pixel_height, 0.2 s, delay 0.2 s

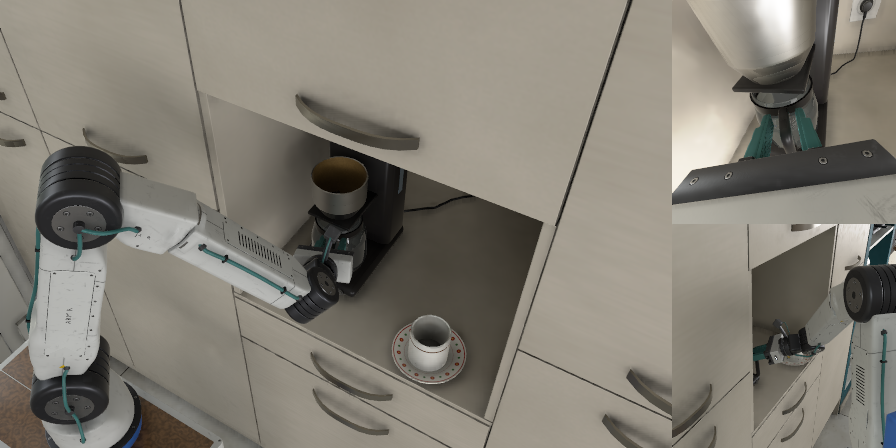R -12 1023 947, 17 38 91, 98 -1 -19, 32. Camera 1172, 0 71 70, 100 1 0

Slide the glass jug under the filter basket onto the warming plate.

R330248150
